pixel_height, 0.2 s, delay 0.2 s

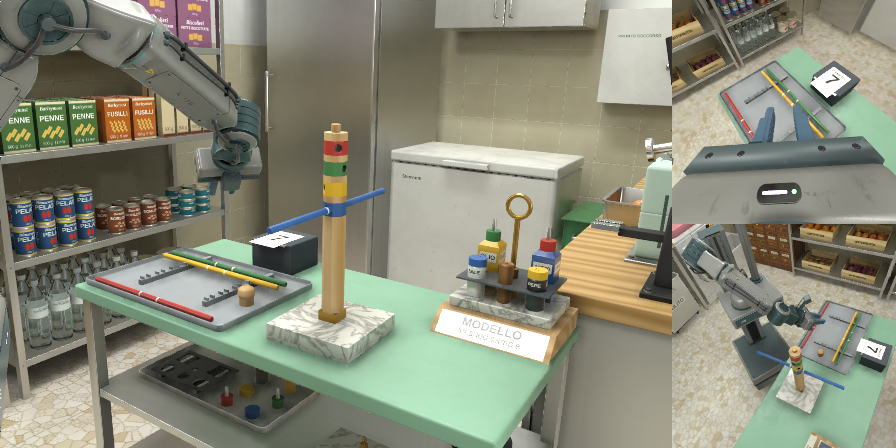R -216 236 1133, -27 61 74, 93 -2 35, 26. Base. Camera 482, 1 26 97, 100 -2 0

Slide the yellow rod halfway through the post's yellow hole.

R225209184501466501500
